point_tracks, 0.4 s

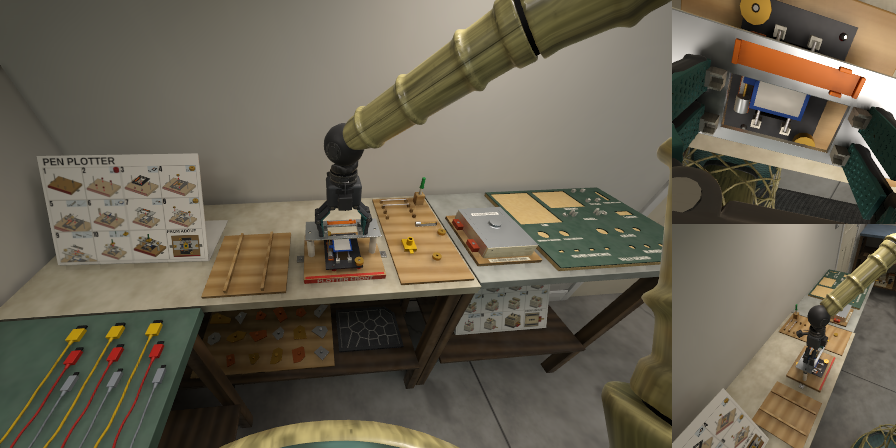R 18 12 685, 0 78 63, 100 -5 6, 102. Base. Head -3 39. Camera 550, 0 -78 -63
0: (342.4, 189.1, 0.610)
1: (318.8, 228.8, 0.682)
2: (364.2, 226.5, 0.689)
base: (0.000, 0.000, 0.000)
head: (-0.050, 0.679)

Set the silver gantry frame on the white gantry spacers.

0: (342.3, 191.2, 0.614)
1: (320.6, 230.4, 0.686)
2: (362.3, 228.2, 0.692)
